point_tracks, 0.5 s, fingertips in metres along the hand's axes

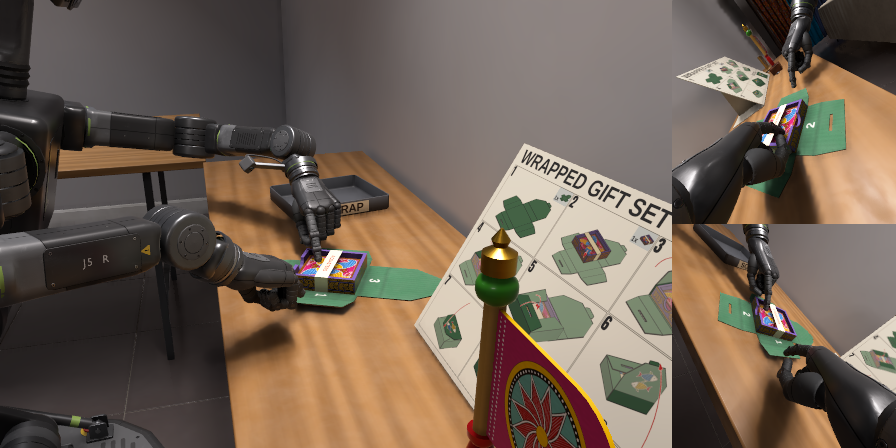R -93 139 854, 14 88 46, 73 -41 55, 0, tips 33 78 95, 31 117 118, 5 40 64, -10 38 59, -22 37 55. L -42 50 1108, 9 98 17, -37 -12 92, 0, tips 33 -78 95, 29 -111 121, 6 -40 64, -10 -38 58, -22 -37 55. Base. Camera 1211, -2 -94 -35
0: (253.1, 248.0, 0.799)
1: (264.9, 322.6, 0.848)
2: (275.8, 315.7, 0.860)
3 thumb: (0.033, 0.078, 0.095)
4 index: (0.031, 0.117, 0.118)
5 middle: (0.005, 0.040, 0.064)
6 ring: (-0.010, 0.038, 0.059)
7 little: (-0.022, 0.037, 0.055)
10: (306.0, 186.0, 1.088)
11: (310.7, 248.6, 1.117)
12: (314.3, 250.3, 1.099)
13 thumb: (0.033, -0.078, 0.095)
14 index: (0.029, -0.111, 0.121)
15 middle: (0.006, -0.040, 0.064)
16 ring: (-0.010, -0.038, 0.058)
17 little: (-0.022, -0.037, 0.055)
base: (0.000, 0.000, 0.000)

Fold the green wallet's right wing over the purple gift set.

0: (246.8, 271.7, 0.804)
1: (267.4, 339.1, 0.863)
2: (277.7, 330.7, 0.872)
3 thumb: (0.033, 0.079, 0.095)
4 index: (0.029, 0.110, 0.122)
10: (306.4, 190.0, 1.088)
11: (310.6, 252.0, 1.121)
12: (314.2, 254.1, 1.102)
14 index: (0.028, -0.103, 0.123)
15 middle: (0.006, -0.040, 0.065)
17 little: (-0.022, -0.038, 0.055)
base: (0.000, 0.000, -0.001)
